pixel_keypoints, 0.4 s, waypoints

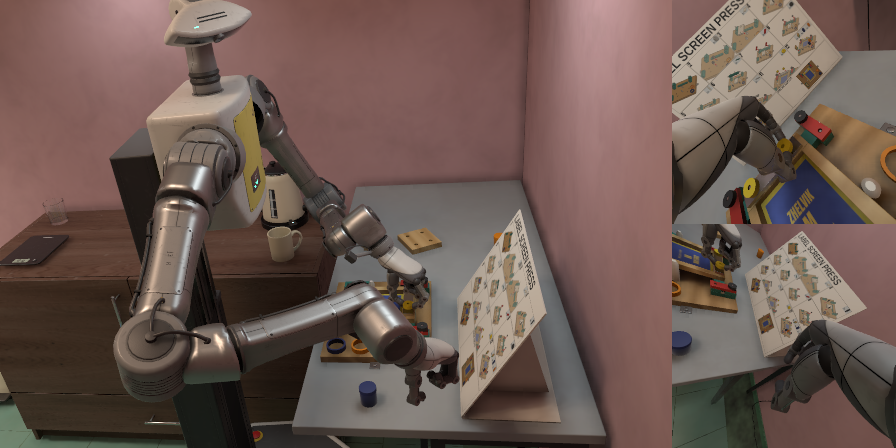R 170 304 1070, 11 89 45, 75 -37 54, 17, tips 16 27 122, 17 75 123, 7 47 80, -11 43 71. L 175 199 1438, 12 89 45, -88 -11 46, 8, tips 17 -34 122, 18 -69 123, 7 -48 68, -11 -47 60. Base. Camera 922, -11 -89 -45

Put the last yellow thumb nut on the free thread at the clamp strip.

R590668501t501501500i500500500m500500500r500500500 L568558499569617501572623499t499487496i503515494m500501501r500501500 B500500500
